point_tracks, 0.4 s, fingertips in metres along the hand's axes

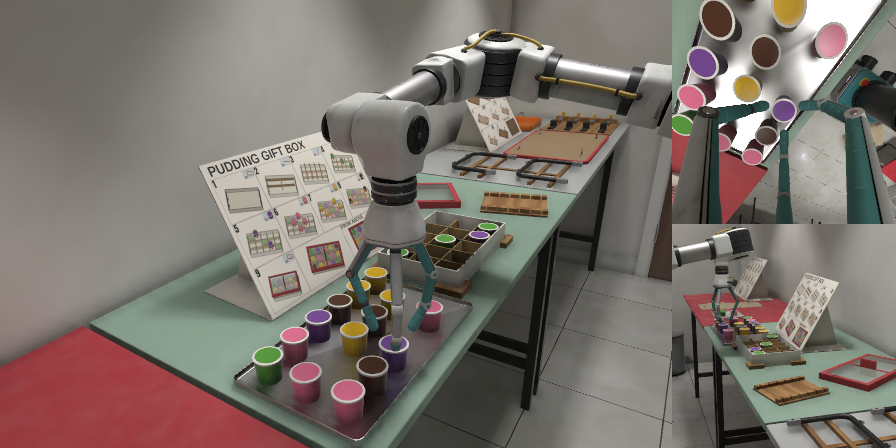R 85 155 729, 4 93 36, 84 16 -52, 52, tips 0 -32 199, 28 16 199, -28 16 199. Base. Camera 482, -4 -93 -37
0: (392.9, 254.8, 0.685)
1: (371.3, 322.7, 0.748)
2: (415.6, 336.1, 0.711)
3 thumb: (0.000, -0.032, 0.199)
4 index: (0.028, 0.016, 0.199)
5 middle: (-0.028, 0.016, 0.199)
base: (0.000, 0.000, 0.000)

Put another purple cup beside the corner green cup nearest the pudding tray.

0: (392.3, 268.4, 0.694)
1: (370.9, 334.2, 0.756)
2: (414.6, 348.2, 0.719)
3 thumb: (0.000, -0.033, 0.199)
5 middle: (-0.027, 0.016, 0.199)
